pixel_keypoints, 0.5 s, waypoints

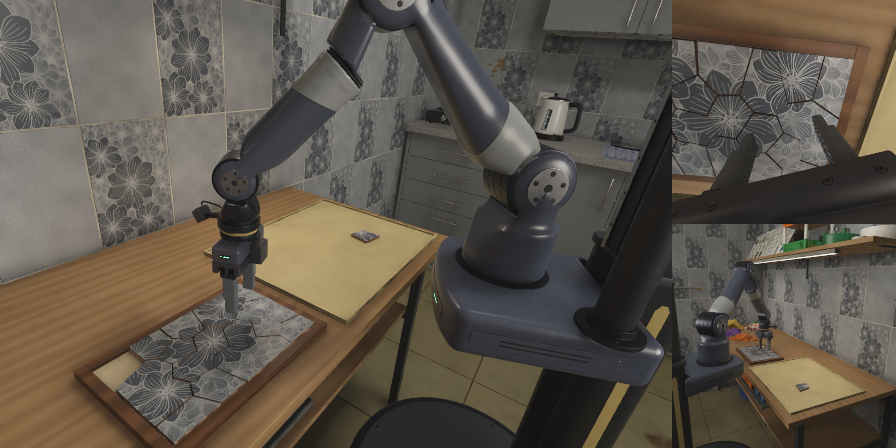R -173 127 678, -9 91 41, 18 -39 90, 65. Base. Camera 479, 8 -91 -41

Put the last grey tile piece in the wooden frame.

R470470710468560708466532686
